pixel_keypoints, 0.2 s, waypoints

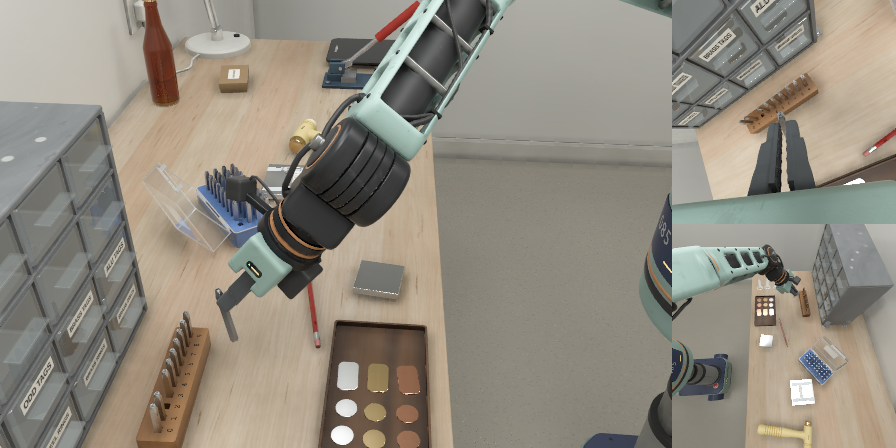R -124 92 701, -61 60 51, 40 -32 86, 5. Camera 597, 0 -82 -57

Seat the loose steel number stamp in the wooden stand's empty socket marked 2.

R437587479356672474364656468
